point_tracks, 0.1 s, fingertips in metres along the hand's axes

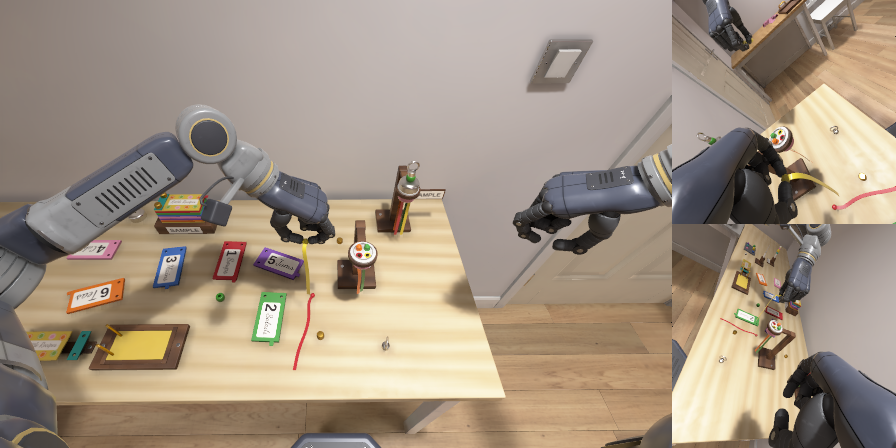R 299 30 449, -1 65 76, -91 -32 27, 6, tips 18 32 106, 18 62 108, 7 43 74, -10 40 66, -21 39 60. L -51 32 539, 0 65 76, -100 0 0, 0, tips 18 -36 106, 19 -57 108, 7 -44 66, -10 -42 58, -22 -41 53. Base. Head 0 49. Camera 657, 0 -65 -76
0: (595.5, 181.3, 0.358)
1: (551.9, 246.9, 0.446)
2: (532.4, 240.8, 0.453)
3 thumb: (0.018, 0.032, 0.106)
4 index: (0.018, 0.062, 0.108)
5 middle: (0.007, 0.043, 0.074)
6 ring: (-0.010, 0.040, 0.066)
7 little: (-0.021, 0.039, 0.060)
10: (299.6, 191.1, 0.448)
11: (299.9, 241.2, 0.539)
12: (311.4, 241.3, 0.539)
13 thumb: (0.018, -0.036, 0.106)
14 index: (0.019, -0.057, 0.108)
15 middle: (0.007, -0.044, 0.066)
16 ring: (-0.010, -0.042, 0.058)
17 little: (-0.022, -0.041, 0.053)
base: (0.000, 0.000, 0.000)
head: (0.000, 0.861)

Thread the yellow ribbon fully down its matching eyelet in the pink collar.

0: (595.6, 181.5, 0.358)
1: (552.1, 247.1, 0.446)
2: (532.4, 240.9, 0.453)
10: (297.0, 164.3, 0.411)
11: (297.7, 223.1, 0.503)
12: (310.1, 223.0, 0.503)
13 thumb: (0.018, -0.039, 0.104)
14 index: (0.019, -0.053, 0.106)
15 middle: (0.007, -0.044, 0.065)
17 little: (-0.021, -0.042, 0.052)
